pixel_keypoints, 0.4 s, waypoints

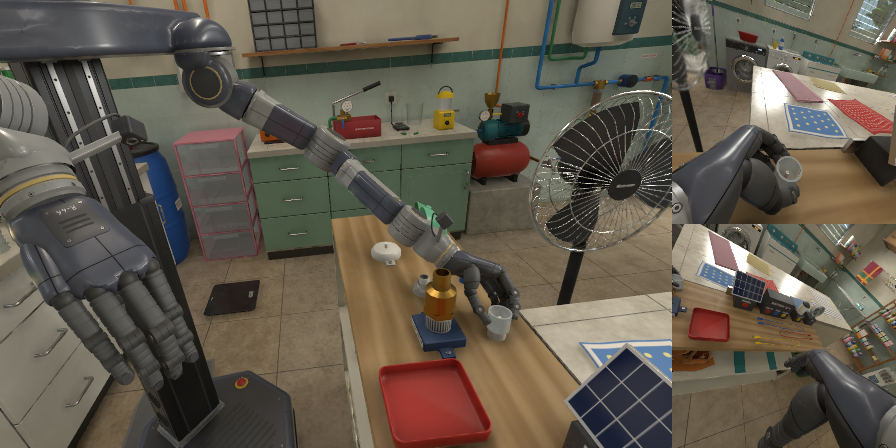R -184 104 335, 7 89 44, 83 20 -53, 96, tips 15 -12 123, 21 106 124, 4 106 125, -13 107 122, -28 104 102. L 303 168 642, 19 90 -39, -98 14 -15, 35, tips 15 -20 124, 21 -70 126, 4 -71 125, -12 -65 122, -28 -68 109. Base. Camera 501, -7 -89 -44

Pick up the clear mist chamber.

R265492503 L640532489653626491672620487t502479495i499513497m500508498r500501500l500502500 B500500500
